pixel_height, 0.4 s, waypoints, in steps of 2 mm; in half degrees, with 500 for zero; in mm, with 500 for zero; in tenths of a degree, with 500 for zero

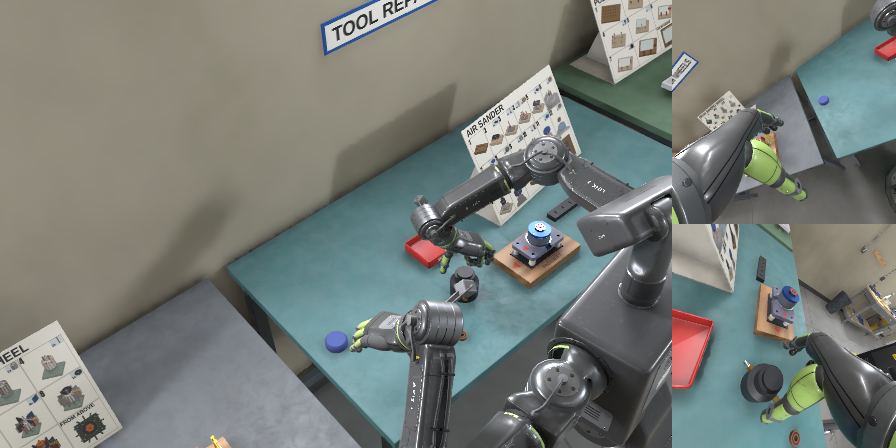R 201 1299 1174, 0 100 0, 97 0 25, 96, tips 16 -11 123, 23 106 124, 6 102 125, -10 40 66, -21 39 60. L 5 1019 714, 0 100 0, 72 0 -69, 96, tips 15 12 123, 21 -106 124, 4 -106 125, -13 -107 122, -28 -104 102. Base. Camera 2266, -7 69 72, 100 10 0

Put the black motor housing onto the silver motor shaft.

R464264482t500504500i500494501m500499500r500500500l500500500 L393355624t500500500 B500500500
